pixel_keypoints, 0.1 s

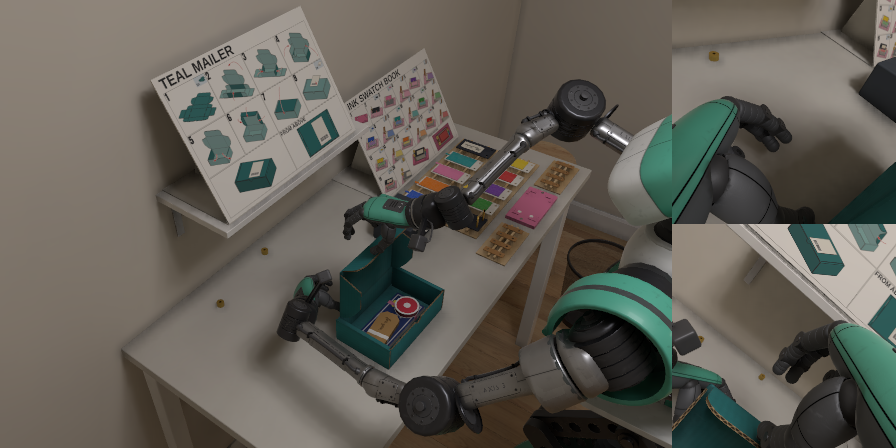R 54 33 1288, -34 58 74, -81 -58 8, 44, tips 15 17 125, 24 75 125, 7 76 125, -10 41 66, -21 39 59. L -3 163 1448, 66 22 72, 54 54 -65, 61, tips 15 -9 124, 23 -85 126, 7 -85 125, -10 -40 66, -21 -39 60. Base. Camera 1112, -1 -76 -64

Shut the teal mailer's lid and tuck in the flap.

R549473504537538504514514503t500503500i500497500m500497500r500500500l500500500 L461594500507621502489590498t500500500m500500500r500500499l500500500 B500500500
